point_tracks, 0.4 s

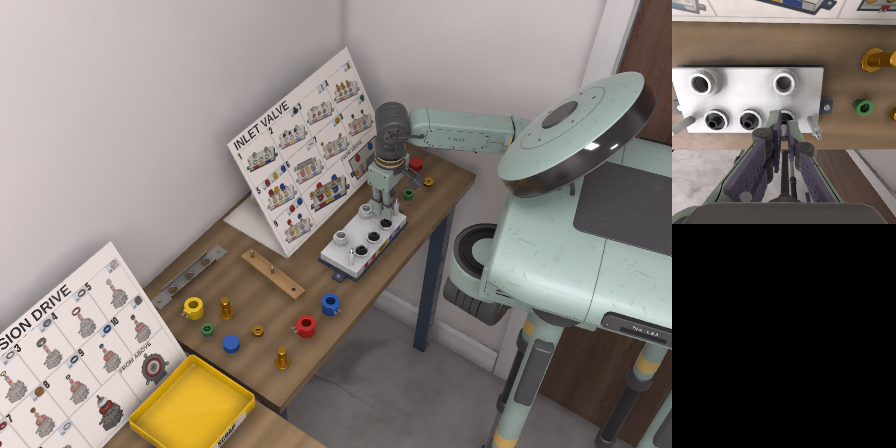R 109 -36 1822, -2 67 75, 58 -60 55, 6. Base. Camera 2178, 2 -66 -75
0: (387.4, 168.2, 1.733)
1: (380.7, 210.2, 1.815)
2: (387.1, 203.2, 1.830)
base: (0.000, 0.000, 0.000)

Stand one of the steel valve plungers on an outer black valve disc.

0: (387.3, 169.3, 1.735)
1: (381.4, 210.4, 1.819)
2: (386.3, 205.0, 1.830)
